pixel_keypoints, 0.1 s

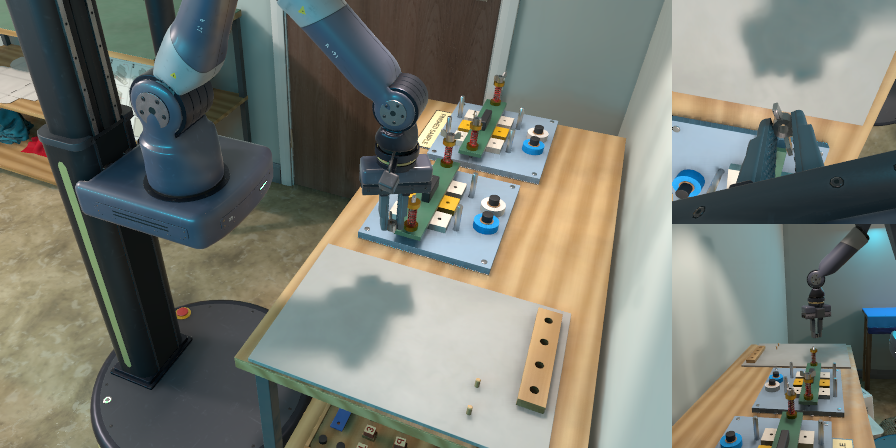R 96 -4 1005, 0 79 62, -100 5 -6, 17. Base. Camera 1531, 1 -79 -62

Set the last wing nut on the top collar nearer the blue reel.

R571372527572461525561462525 B500500500
